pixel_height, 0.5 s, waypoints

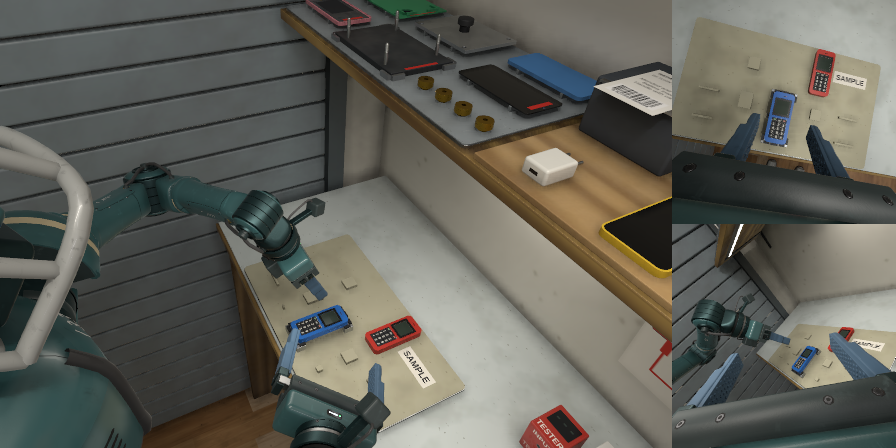R 11 554 371, 10 19 98, 90 39 -17, 110. L -28 666 612, 38 90 19, 45 0 -89, 59. Base. Camera 832, 2 65 76, 100 -2 0

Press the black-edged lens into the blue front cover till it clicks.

R334357278 L311279167500500500500 B500500500
